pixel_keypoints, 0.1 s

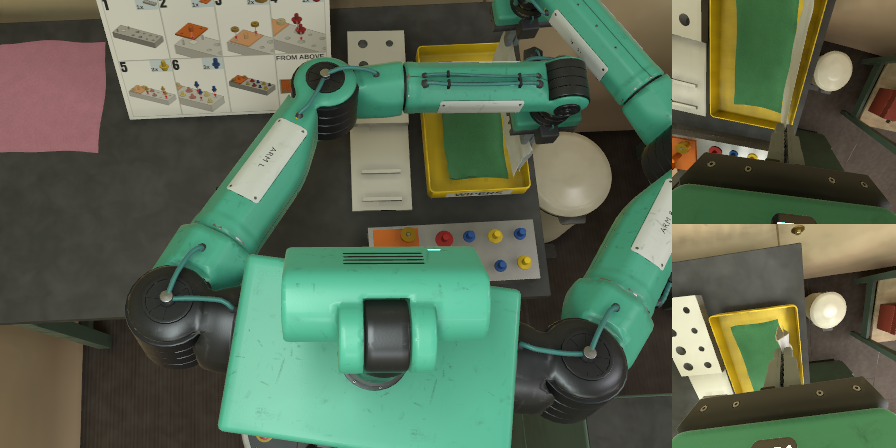R 334 -352 1353, 1 25 97, 99 -10 2, 2. L 351 -159 1301, -1 26 97, 100 -9 3, 3. Base. Camera 2221, 0 -26 -97

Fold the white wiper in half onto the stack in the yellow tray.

R688172501669224501677223501 L709329501698370501683371500 B500500500
